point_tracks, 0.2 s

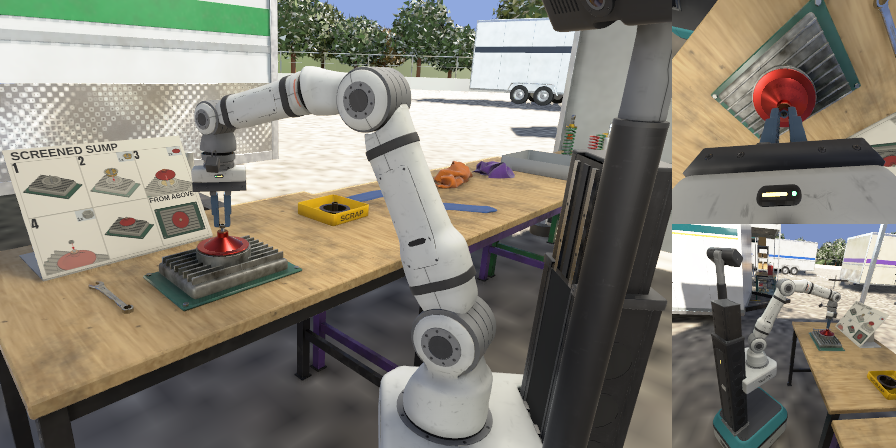R -252 -7 1024, -3 95 32, -98 4 -19, 12. Base. Camera 461, 3 -95 -32
0: (218.2, 166.4, 0.985)
1: (228.7, 219.6, 1.027)
2: (213.7, 220.1, 1.020)
base: (0.000, 0.000, 0.000)

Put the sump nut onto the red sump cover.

0: (218.2, 168.3, 0.986)
1: (225.9, 221.5, 1.027)
2: (216.6, 221.8, 1.023)
